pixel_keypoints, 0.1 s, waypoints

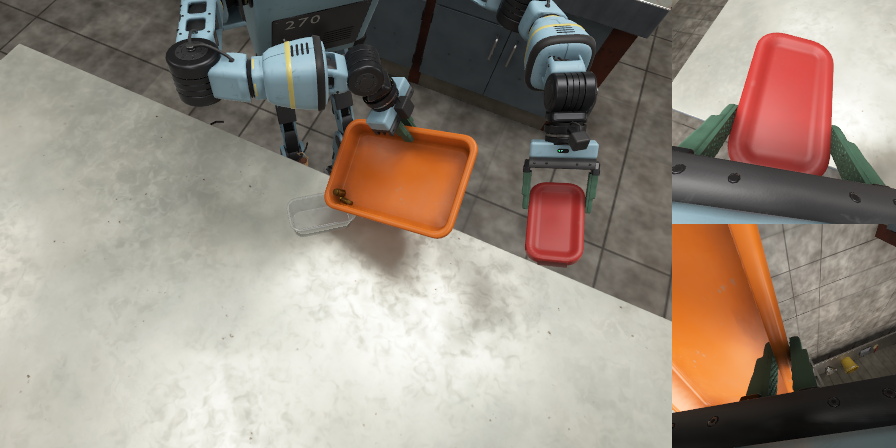R 162 -202 989, 53 41 74, 41 -89 19, 14. L 426 -38 867, 4 95 30, -92 -9 39, 97. Camera 1018, 1 -43 -90

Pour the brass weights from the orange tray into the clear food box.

R528312475562359470565347465 L725376500687466498748472502
